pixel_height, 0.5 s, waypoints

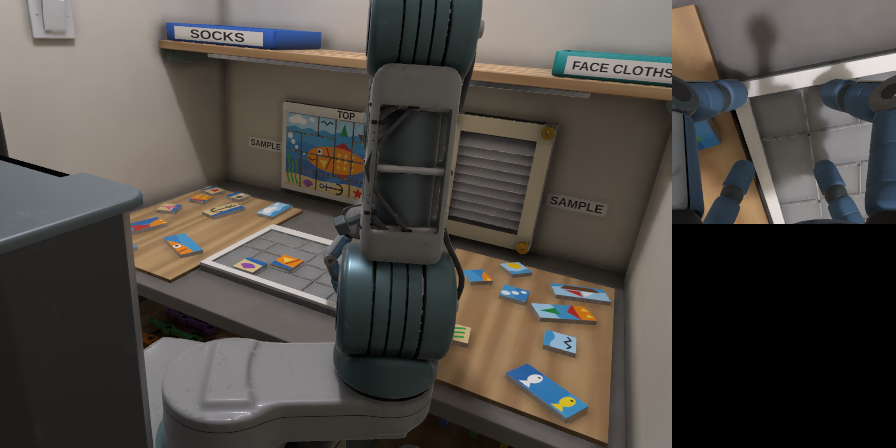R 83 398 729, -1 100 0, -10 0 100, 84, tips 0 -51 158, 51 0 158, 0 52 158, -51 0 158. Base. Camera 455, 2 37 93, 100 -6 0

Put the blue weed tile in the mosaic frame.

R441312046500464499501t500500500i500500500m500500500 B500500500
